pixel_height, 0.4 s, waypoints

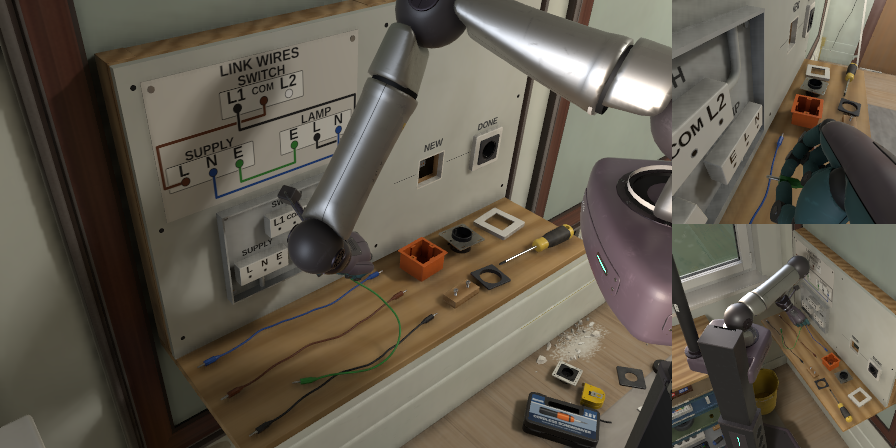R -9 682 841, -31 86 41, 79 0 61, 0, tips 16 36 106, 19 56 107, 6 45 62, -10 43 56, -22 42 51. Base. Camera 802, 0 57 82, 100 0 0

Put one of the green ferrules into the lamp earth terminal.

R329266118500500500500t500505498i501494497m500500500r500500500l501498501 B501500500
